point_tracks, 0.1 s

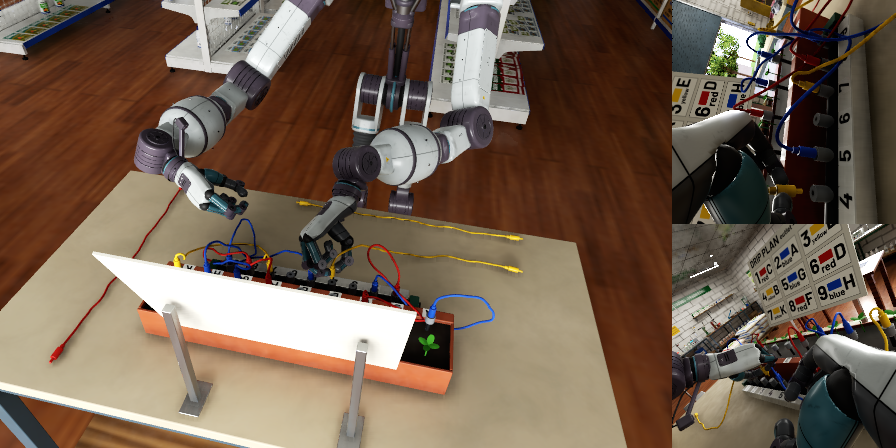R -210 -54 1122, 88 26 41, 15 66 -74, 12, tips 24 35 133, 26 81 135, 9 54 93. L -9 112 1032, 24 97 7, 84 -24 49, 2, tips 23 -38 134, 28 -65 136, 9 -56 78. Base. Camera 861, 4 -75 -66
0: (195.4, 185.4, 1.073)
1: (246.0, 195.9, 1.134)
2: (246.1, 204.4, 1.110)
3: (0.024, 0.035, 0.133)
4: (0.026, 0.081, 0.135)
5: (0.009, 0.054, 0.093)
10: (317.6, 220.9, 1.024)
11: (335.0, 273.0, 1.038)
12: (326.4, 276.0, 1.027)
13: (0.023, -0.038, 0.134)
14: (0.028, -0.065, 0.136)
15: (0.009, -0.056, 0.078)
base: (0.000, 0.000, 0.000)

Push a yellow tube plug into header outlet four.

0: (195.4, 185.4, 1.073)
1: (246.0, 195.9, 1.134)
2: (246.2, 204.4, 1.111)
10: (317.1, 221.6, 1.027)
11: (334.7, 273.6, 1.040)
12: (326.9, 276.4, 1.030)
13: (0.025, -0.047, 0.130)
14: (0.029, -0.056, 0.131)
